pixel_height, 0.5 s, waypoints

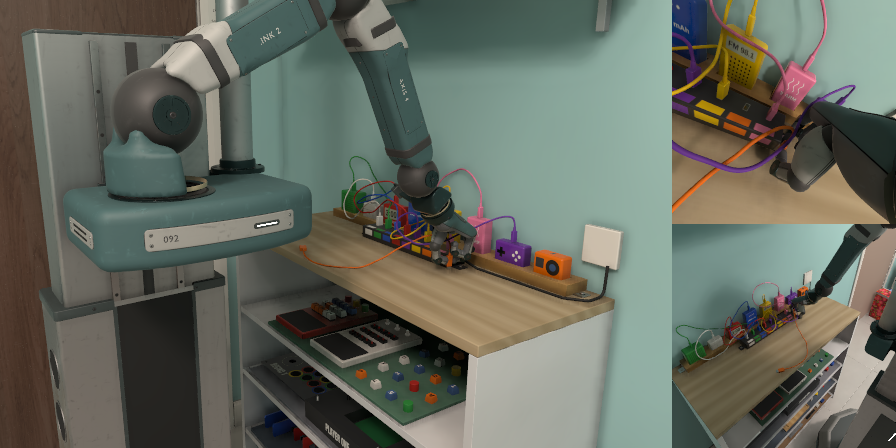R 236 367 1134, -7 98 19, 94 0 34, 2, tips 18 34 106, 19 57 108, 7 44 65. Base. Camera 376, 0 24 97, 100 -1 0

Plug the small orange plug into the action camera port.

R450265009489484495498t500503499i501497499m500500502 B500500500
